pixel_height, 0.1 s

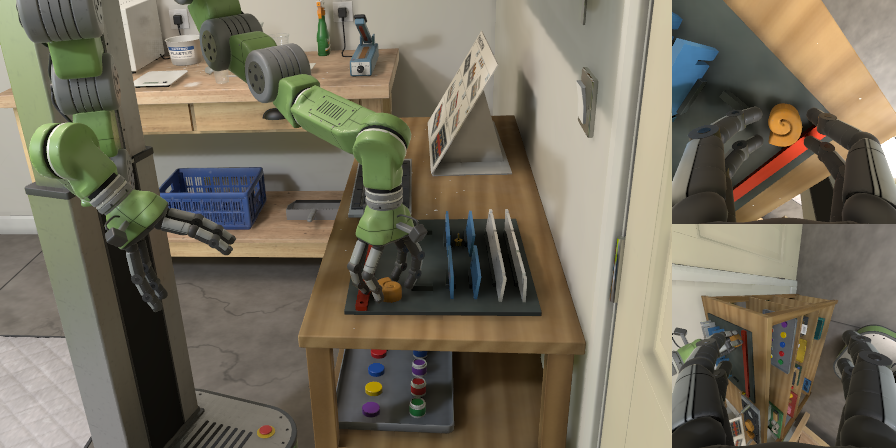R -255 512 964, 60 80 -2, -80 60 -1, 126, tips 18 -74 147, 18 74 147, -18 74 147, -18 -74 147. L 49 609 1059, 0 100 0, -81 0 -59, 49, tips 19 33 147, 18 -33 146, -18 -33 146, -18 33 146. Base. Camera 640, -3 42 91, 100 6 0

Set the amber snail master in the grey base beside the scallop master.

R190269128i500500500 L386283030500500500491t500495500i500504500m500505500r500495500
